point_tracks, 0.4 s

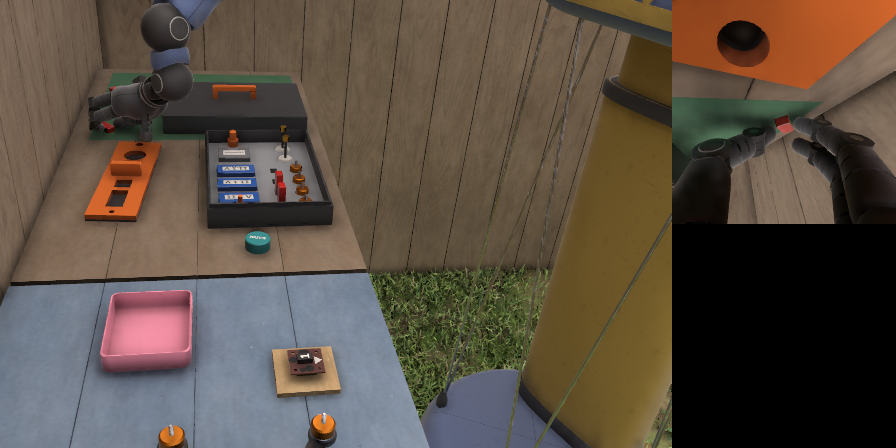R -488 -224 1424, -69 17 71, -72 -2 -69, 21, tips 0 -22 176, 15 22 178, -15 22 178. Base. Camera 1412, 7 -85 -52
0: (135.7, 102.9, 1.340)
1: (118.6, 120.9, 1.439)
2: (100.4, 118.5, 1.410)
3: (0.000, -0.022, 0.176)
4: (0.015, 0.022, 0.178)
5: (-0.015, 0.022, 0.178)
base: (0.000, 0.000, 0.000)

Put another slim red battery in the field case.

0: (135.7, 104.0, 1.341)
1: (115.8, 121.8, 1.435)
2: (103.0, 120.1, 1.415)
3: (0.000, -0.016, 0.176)
4: (0.015, 0.015, 0.178)
5: (-0.015, 0.015, 0.178)
